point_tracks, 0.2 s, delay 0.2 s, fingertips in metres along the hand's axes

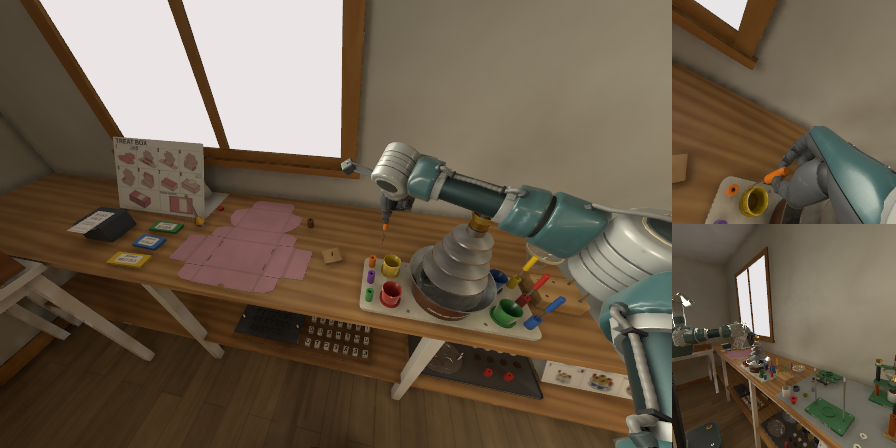R 141 -19 609, 0 75 66, 44 -59 67, 1, tips 16 35 124, 16 58 125, 7 45 63, -10 43 56, -22 42 51. Base. Camera 606, 0 -75 -66
0: (394.7, 177.0, 0.530)
1: (385.8, 218.3, 0.602)
2: (388.0, 213.9, 0.616)
3 thumb: (0.016, 0.035, 0.124)
4 index: (0.016, 0.058, 0.125)
5 middle: (0.007, 0.045, 0.063)
6 ring: (-0.010, 0.043, 0.056)
7 little: (-0.022, 0.042, 0.051)
base: (0.000, 0.000, 0.000)

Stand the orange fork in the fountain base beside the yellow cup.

0: (384.0, 185.7, 0.546)
1: (376.6, 224.9, 0.619)
2: (378.8, 220.6, 0.632)
3 thumb: (0.017, 0.045, 0.121)
4 index: (0.018, 0.049, 0.122)
6 ring: (-0.011, 0.043, 0.056)
7 little: (-0.021, 0.042, 0.050)
